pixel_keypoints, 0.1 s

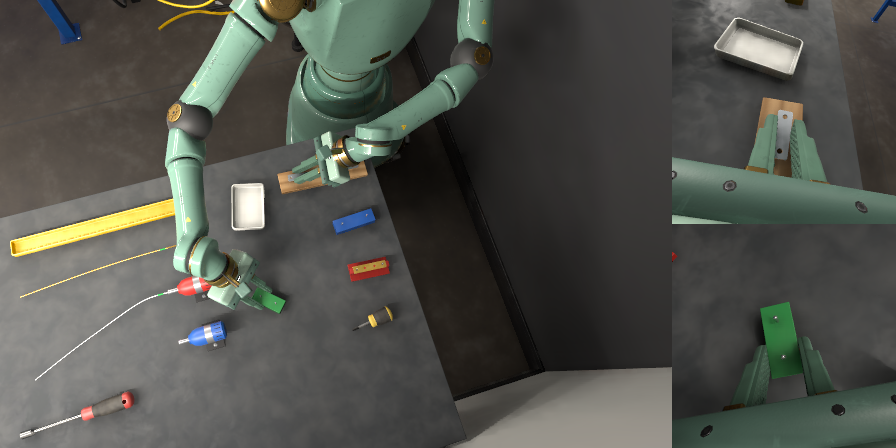R -163 160 1154, 49 48 72, -43 86 -28, 30. L -85 -114 1222, -79 31 53, -19 -94 27, 15. Camera 2029, 4 -28 -96

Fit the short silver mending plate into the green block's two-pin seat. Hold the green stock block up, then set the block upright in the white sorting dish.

R390573499427601496423613503 L503396500463419498464431502
